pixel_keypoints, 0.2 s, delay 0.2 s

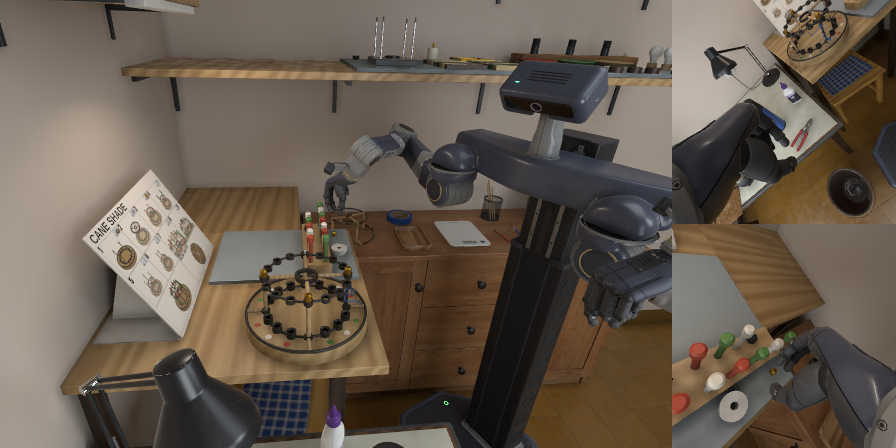R -1 -47 1223, -3 90 44, -57 -37 73, 24, tips 15 27 124, 23 66 125, 6 66 126, -10 40 66, -21 40 59. L 435 155 638, -3 89 45, 100 6 -4, 7, tips 15 -31 125, 15 -62 125, 6 -44 74, -10 -41 66, -21 -39 59. Base. Camera 639, 3 -90 -44

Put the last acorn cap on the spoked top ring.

R499436557500491557496484553t499500501i500500500m500500500r500500500l500500500 L792546500772642500758640500t500500500i499500500m500500500r500500500l500500500 B500500500
